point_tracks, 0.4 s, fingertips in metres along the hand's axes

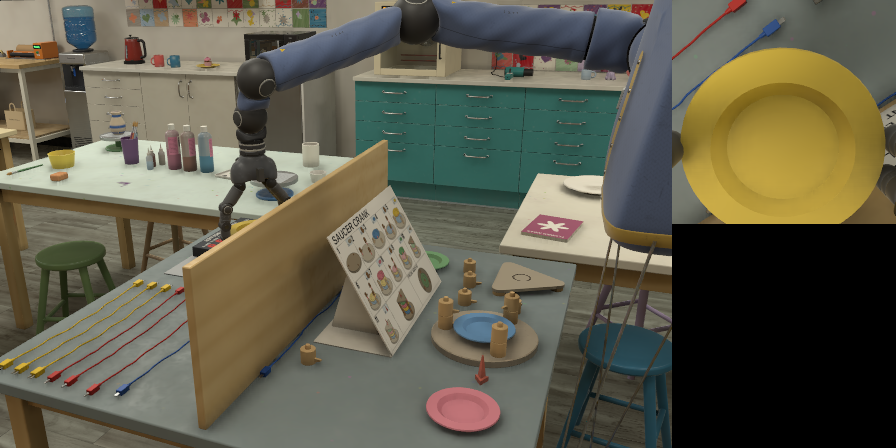R -190 5 1634, 2 94 33, 88 -17 44, 133, tips 0 -79 177, 15 76 178, -15 77 179. Base. Camera 786, -2 -94 -34
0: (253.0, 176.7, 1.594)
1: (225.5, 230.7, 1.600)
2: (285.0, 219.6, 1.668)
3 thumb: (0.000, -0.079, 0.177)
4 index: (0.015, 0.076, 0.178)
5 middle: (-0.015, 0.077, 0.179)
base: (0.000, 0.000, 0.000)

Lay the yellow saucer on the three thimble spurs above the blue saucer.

0: (257.2, 127.1, 1.549)
1: (231.7, 182.3, 1.561)
2: (287.8, 173.8, 1.618)
3 thumb: (0.000, -0.070, 0.179)
4 index: (0.015, 0.067, 0.180)
5 middle: (-0.015, 0.070, 0.180)
